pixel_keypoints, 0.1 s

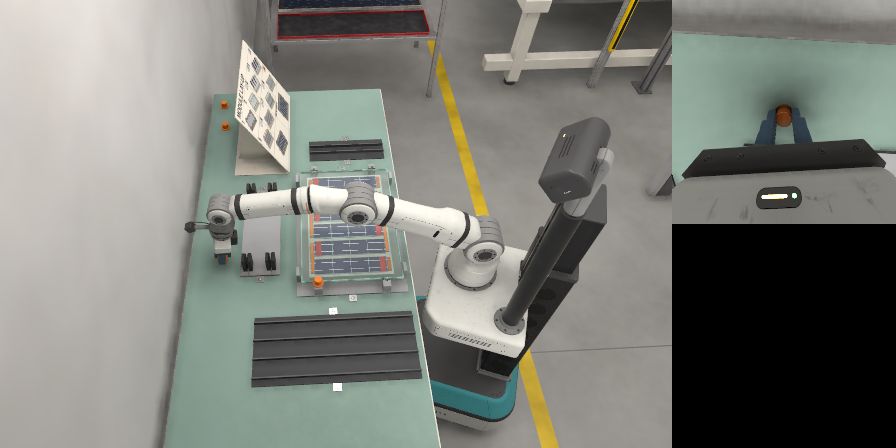R -348 100 1571, -16 63 76, -19 -78 60, 21. Base. Camera 1322, 0 -61 -79

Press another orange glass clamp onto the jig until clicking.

R387502480388543485388534477 B500500500
